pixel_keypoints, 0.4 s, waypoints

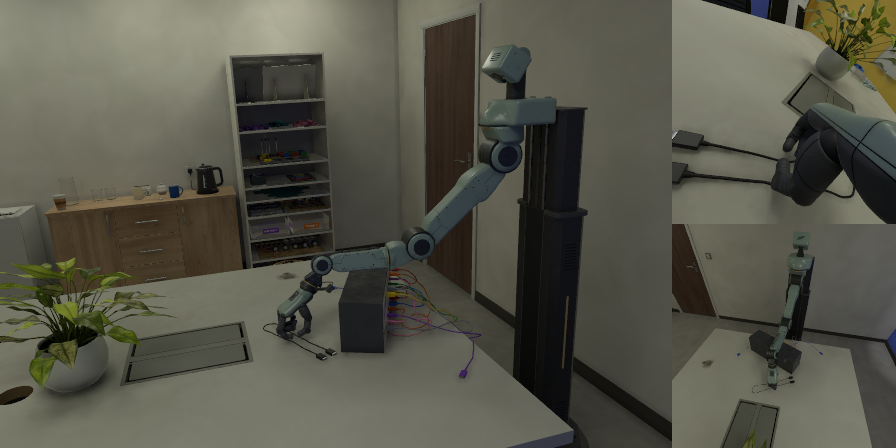R -136 385 1712, 9 98 18, -93 15 -35, 4, tips 23 39 128, 24 73 130, 8 52 89, -13 48 79. Base. Camera 1574, -5 -96 -26

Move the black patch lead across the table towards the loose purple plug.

R456629501464677502454680500t500499501i499501501m500500500r500500500 B500500500
